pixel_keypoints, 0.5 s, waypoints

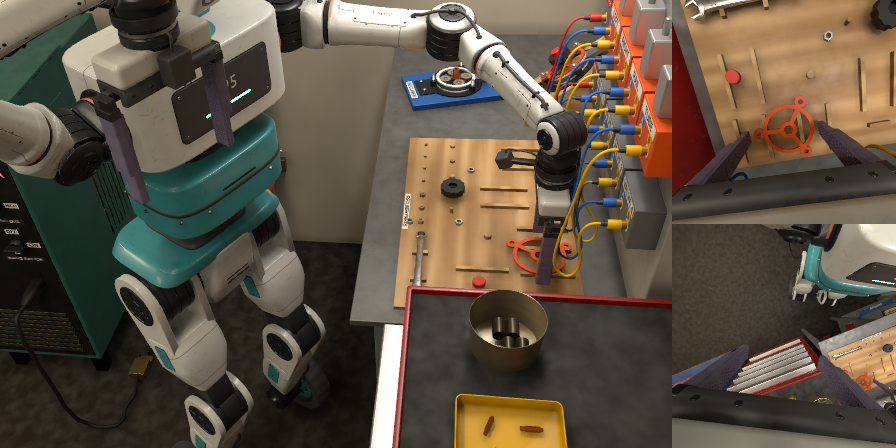R -187 -76 866, 7 75 66, 63 -55 55, 128. L 374 50 1287, 7 75 66, 17 -66 73, 124. Base. Camera 954, -7 -75 -66

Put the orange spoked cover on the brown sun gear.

R325277500 L711470505701511499704581511 B500500500
